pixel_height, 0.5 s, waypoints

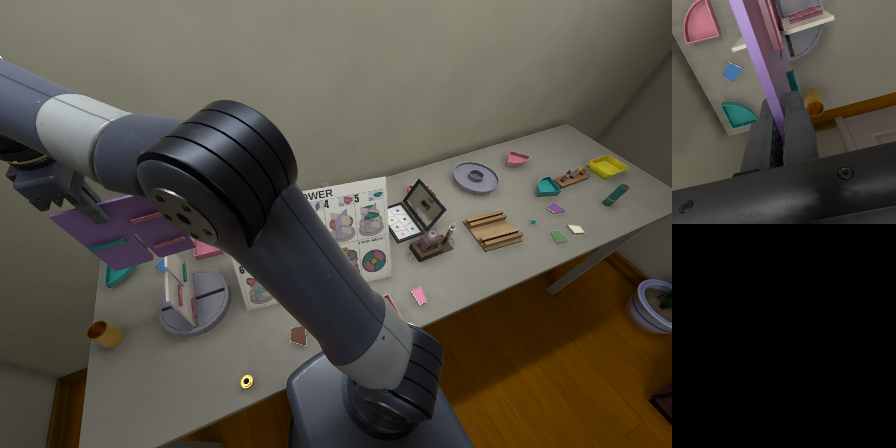R -400 366 313, 0 100 0, 37 0 -93, 5. Base. Camera 760, 0 78 62, 100 0 0

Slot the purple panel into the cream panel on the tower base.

R147263228500500500495 B500500500
